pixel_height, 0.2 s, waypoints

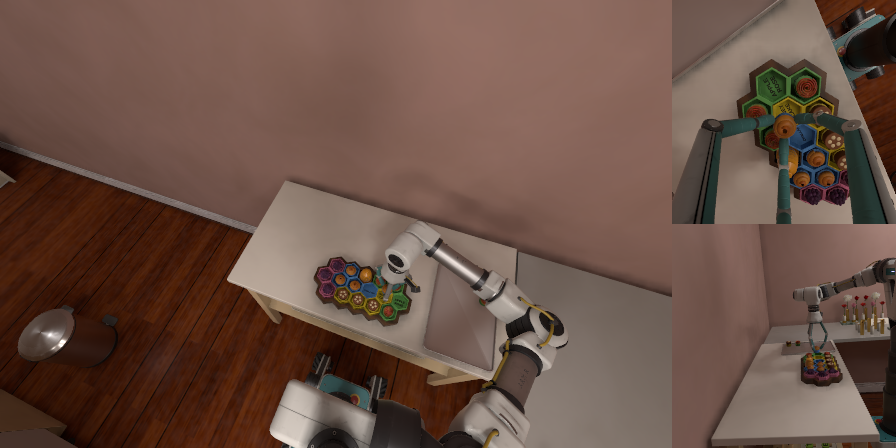R 177 994 337, 0 100 -1, -99 0 -16, 33, tips 0 -22 199, 20 12 199, -21 11 199. Base. Camera 1088, 0 86 52, 100 0 0

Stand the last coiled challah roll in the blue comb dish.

R372286079500500500485t500503499i496498499m504498499 B500500500
